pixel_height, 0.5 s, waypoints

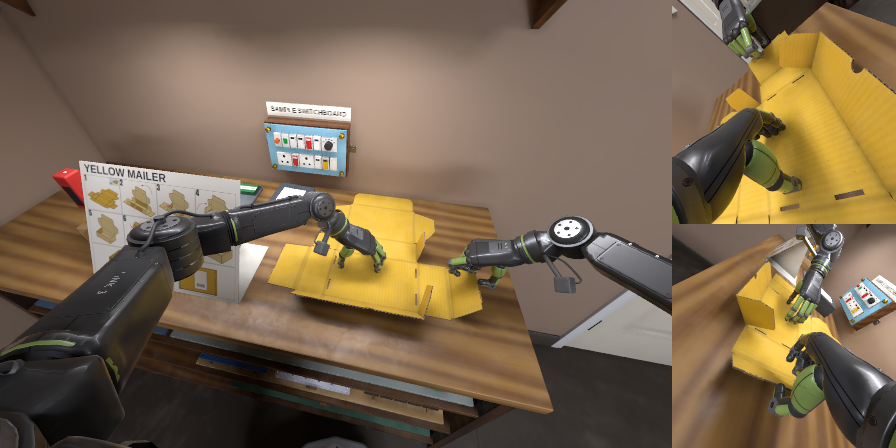R 315 534 367, -10 99 5, -93 -11 34, 23, tips 18 21 105, 16 75 108, 6 44 74, -10 40 66, -21 39 59. L 61 572 437, 1 100 1, -100 0 6, 80, tips 12 0 124, 21 -95 126, 4 -94 124, -12 -97 122, -28 -97 106. Base. Head 12 43. Camera 588, 0 69 73, 100 0 0

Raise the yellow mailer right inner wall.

R474284042500500501501t499499501i500500499m500500500r500500500l500500501 L356270001498500501503t503502500i500500500m500498501r500500500l500500500 B500500500
